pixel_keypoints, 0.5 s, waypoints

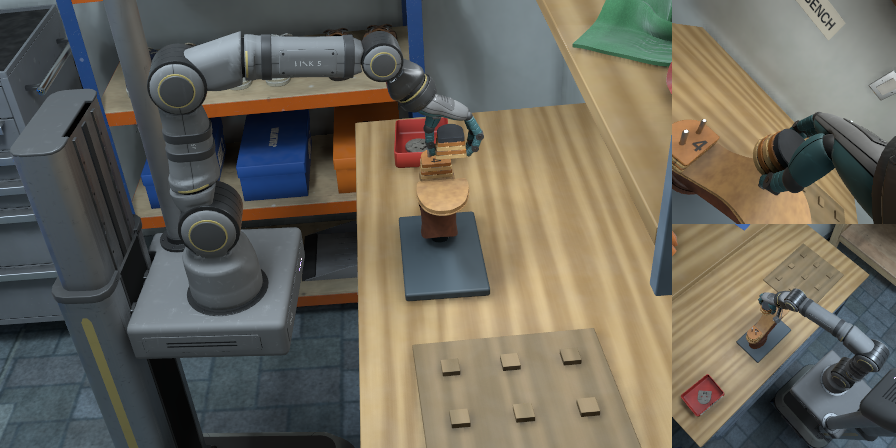R 195 -127 1417, 11 78 61, 99 -8 -7, 45, tips 13 8 105, 17 66 105, 3 66 105. Base. Camera 1002, -10 -80 -58

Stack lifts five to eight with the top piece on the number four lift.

R595267559584359556612355557t501519497i500488498m500492498
